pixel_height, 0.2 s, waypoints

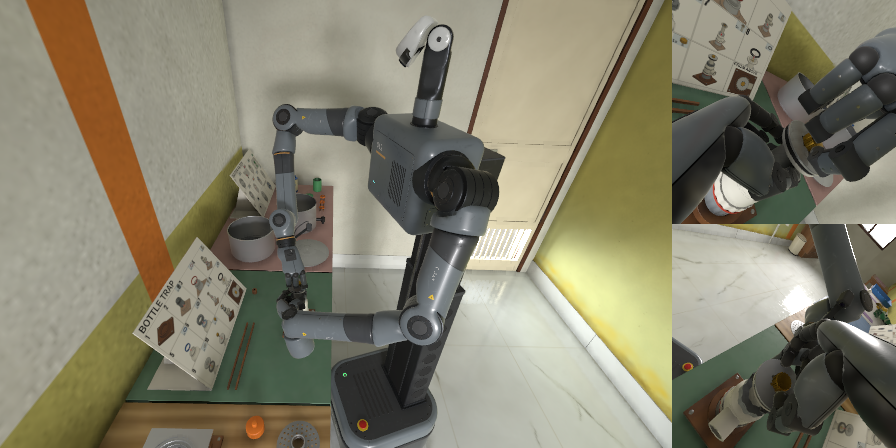R -101 724 741, 0 100 1, 34 1 -94, 17, tips 17 23 108, 26 70 109, 6 44 75, -13 40 67. L -100 766 743, 37 17 92, 92 -20 -33, 11, tips 17 -27 123, 25 -64 125, 6 -45 63, -14 -43 57. Base. Camera 930, 2 54 84, 100 -4 0

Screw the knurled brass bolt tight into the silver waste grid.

R296284208500507500488t500507500i498488500m500500500r500500500 L297292164500500500489t505472490i498528487m500500501r500501500 B500500501
